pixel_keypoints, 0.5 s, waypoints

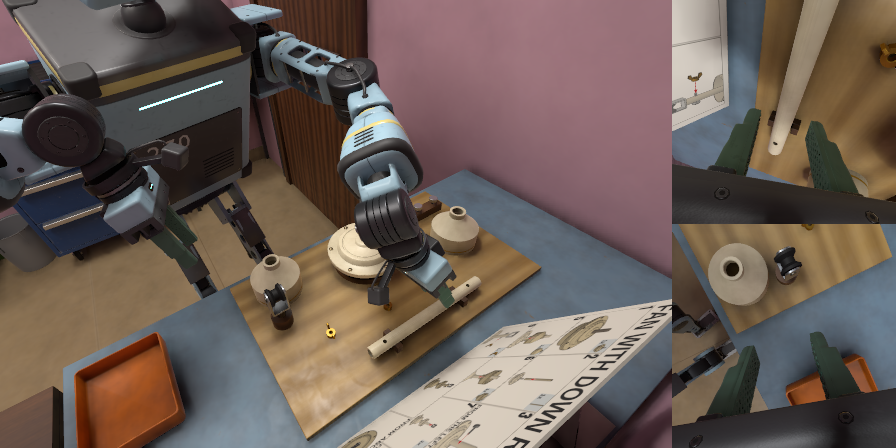R -225 36 514, 37 69 63, 32 54 -78, 47. L 175 119 596, 51 60 62, -50 -38 78, 42. Base. Camera 575, -7 -75 -66

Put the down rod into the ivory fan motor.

R260501502333556497319607501 L572547502586591497609616504 B500500500
